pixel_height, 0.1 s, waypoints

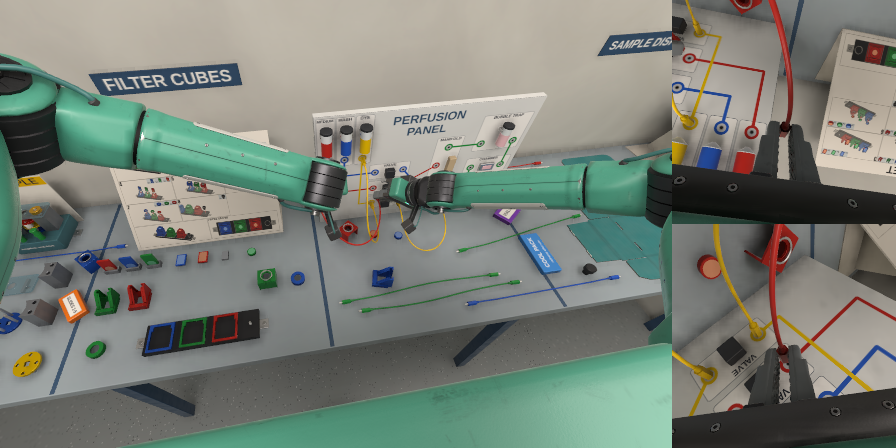R 122 626 601, -57 63 53, -79 -60 -13, 10. L -48 496 508, -12 70 71, -99 -1 -16, 10. Base. Camera 761, 0 78 63, 100 0 0

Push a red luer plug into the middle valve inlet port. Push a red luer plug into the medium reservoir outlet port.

R378195135499501500490 L314185265500499500490 B500500500
